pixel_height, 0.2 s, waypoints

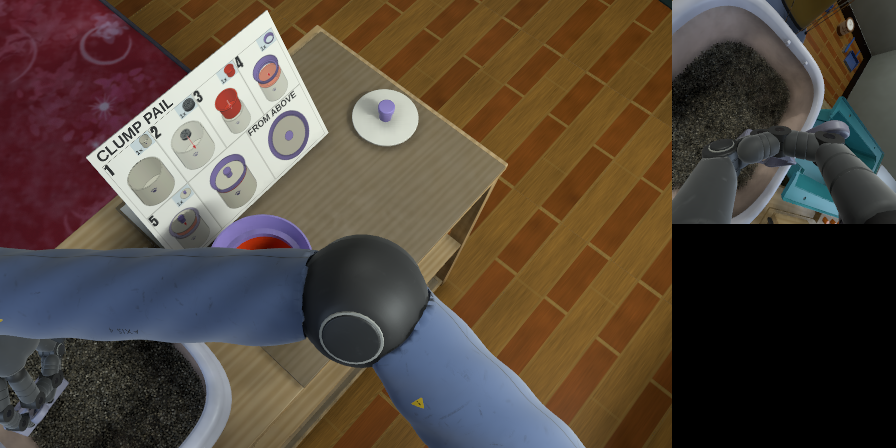R -420 936 132, 8 88 -47, -11 -46 -88, 0, tips 0 -3 165, 15 -26 118, -15 32 178. Base. Camera 1173, 0 92 40, 100 0 0

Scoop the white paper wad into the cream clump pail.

R050398211499499499500t500506497i500500500m500484495 B500500500
